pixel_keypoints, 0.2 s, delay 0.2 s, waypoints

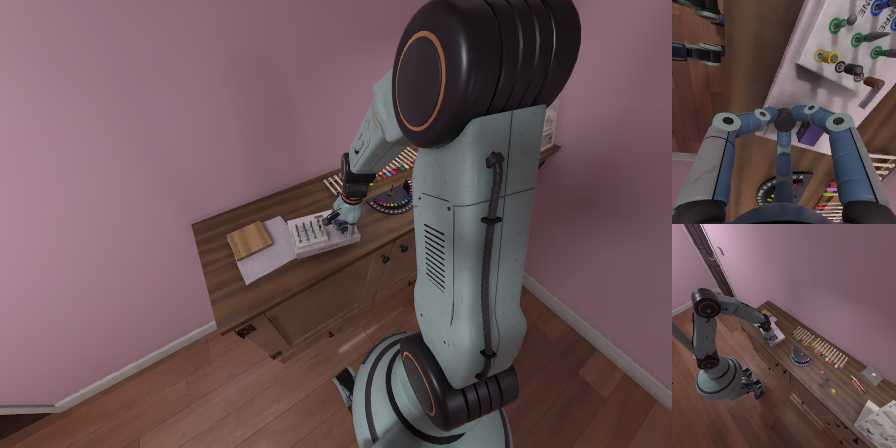R 29 18 732, -9 60 80, -22 -79 57, 19, tips 0 -16 146, 16 9 146, -16 9 146. Base. Head -31 52. Camera 645, 0 -62 -78

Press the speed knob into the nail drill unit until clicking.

R512473513508514517506504506t500516491i477487485m523489486 B500500500
